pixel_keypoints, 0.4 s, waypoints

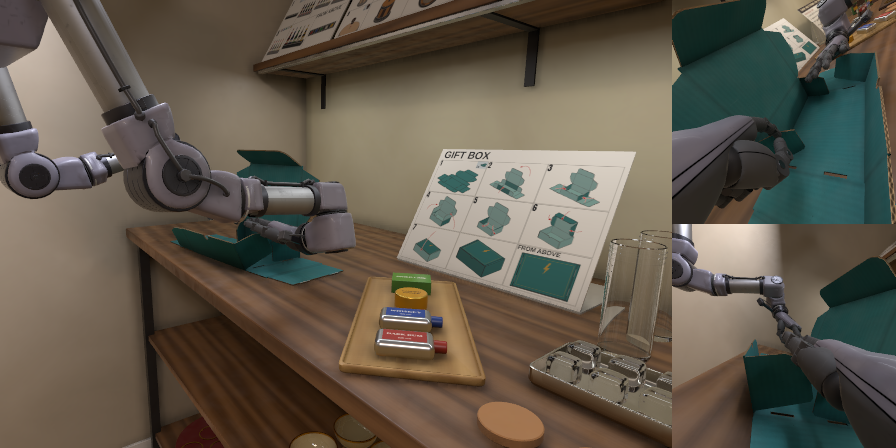R -170 79 932, -62 69 38, -34 -67 66, 30, tips 56 104 75, 30 143 97, 5 153 102, -20 145 97, -45 123 84. L -334 5 1143, 12 99 9, -99 12 4, 0, tips 33 -78 95, 27 -119 115, 5 -41 64, -11 -38 58, -27 -36 54. Base. Camera 266, 1 -98 -18

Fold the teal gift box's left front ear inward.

R453508503422578490417550498t500500500i500500500m500500500r500500500l504482516 L348416471351484483357484479t500500500i499509505m500500500r500501500l500500500 B500500500
